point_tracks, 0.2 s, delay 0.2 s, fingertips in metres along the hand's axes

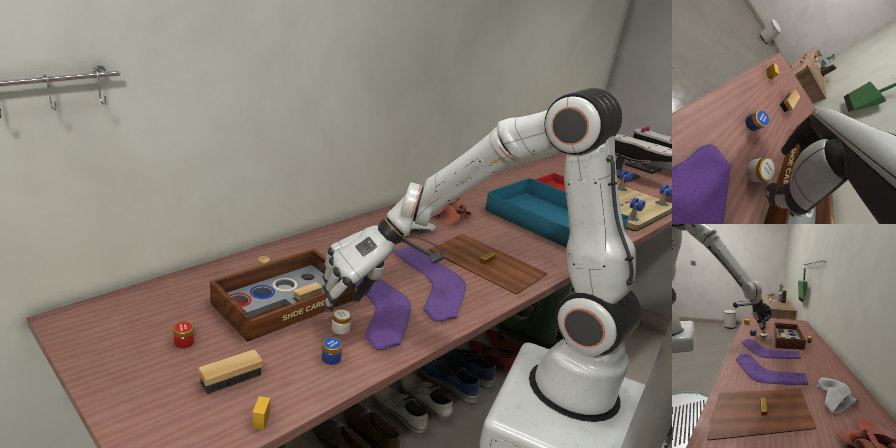R 20 181 1392, -28 70 66, -79 23 -57, 37, tips 21 25 177, 21 107 178, 9 62 106, -14 57 93, -30 55 85. Camera 871, 7 -89 -45
0: (358.7, 266.3, 1.313)
1: (352.6, 295.7, 1.408)
2: (333.7, 303.0, 1.375)
3 thumb: (0.021, 0.025, 0.177)
4 index: (0.021, 0.107, 0.178)
5 middle: (0.009, 0.062, 0.106)
6 ring: (-0.014, 0.057, 0.093)
7 little: (-0.030, 0.055, 0.085)

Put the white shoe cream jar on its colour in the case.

0: (358.3, 269.6, 1.317)
1: (352.2, 298.9, 1.412)
2: (333.6, 306.1, 1.379)
3 thumb: (0.021, 0.027, 0.177)
4 index: (0.021, 0.105, 0.178)
5 middle: (0.009, 0.062, 0.105)
7 little: (-0.030, 0.056, 0.085)
